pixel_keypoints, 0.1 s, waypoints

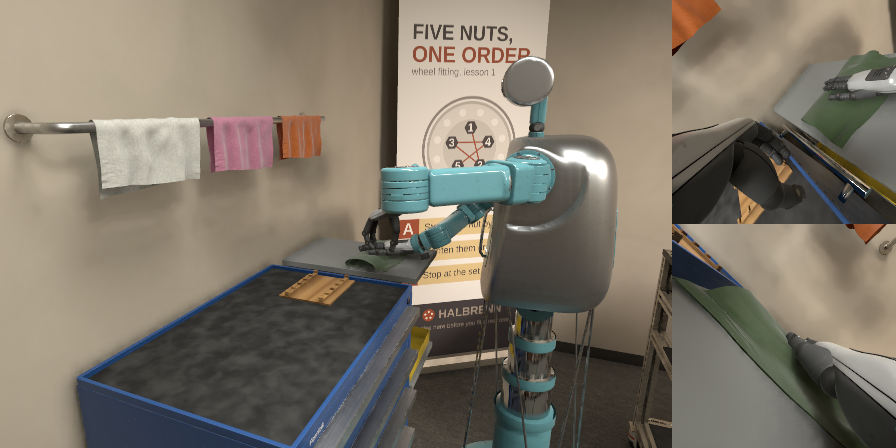R 163 153 1512, -38 84 39, -83 -50 26, 29, tips 55 104 74, 27 143 97, 5 153 102. L 132 61 1246, 0 97 24, 81 14 -58, 42, tips 15 -18 124, 21 -76 126, 4 -75 126. Base. Camera 1439, -1 -97 -24

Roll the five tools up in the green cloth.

R559522502552572501537558503t501499501i500499502m500500500 L546469499556533498535528502t500500500i500500500m500500500 B500501500
